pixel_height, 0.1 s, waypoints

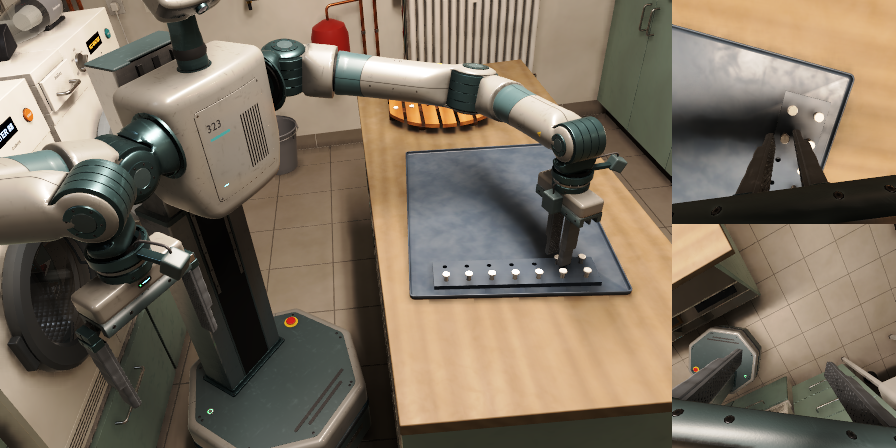R -290 549 461, 0 100 0, -56 0 -83, 128. L 358 752 818, 0 100 0, 31 0 -95, 28. Base. Camera 791, -7 60 79, 99 12 0

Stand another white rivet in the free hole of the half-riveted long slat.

R170357242500500500500 L557255033500499499500 B500500500
